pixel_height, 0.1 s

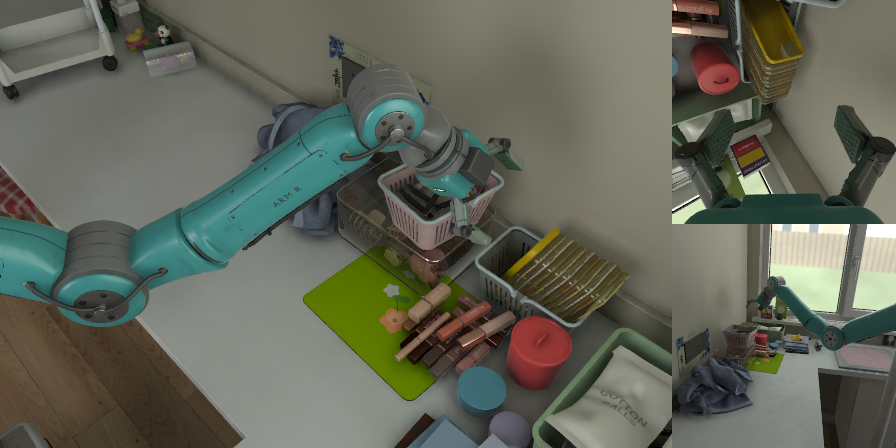R 192 568 574, 66 74 11, 45 -50 74, 96. Camera 823, -3 72 69, 100 4 0

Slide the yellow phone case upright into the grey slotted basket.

done
